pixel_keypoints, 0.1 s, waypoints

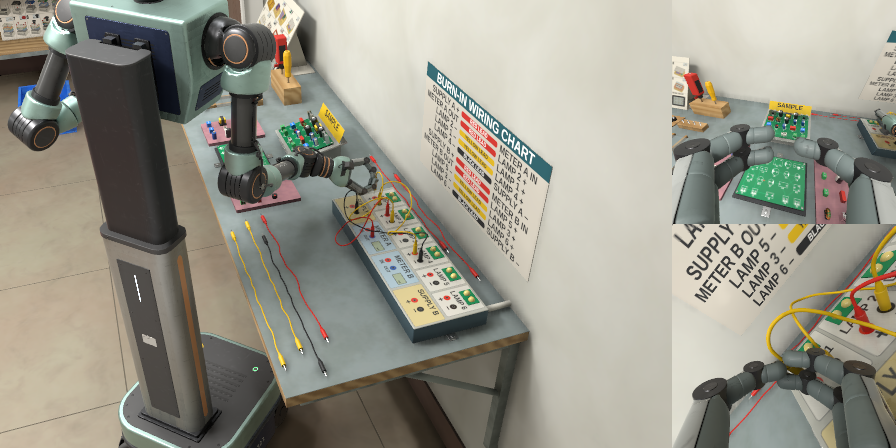R 119 -130 2024, 92 20 33, -12 96 -25, 0, tips 0 -6 130, 12 7 131, -12 0 129. L -391 -434 2084, 82 -1 57, 49 51 -70, 18, tips 0 18 130, 12 -17 130, -12 -17 130. Base. Camera 1197, 0 -81 -59

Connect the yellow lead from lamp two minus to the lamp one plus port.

R501424505539430503539440503t500507495i500491496m500497498 L333278500373290498368281501t500501499i500500500m500500500 B500501500
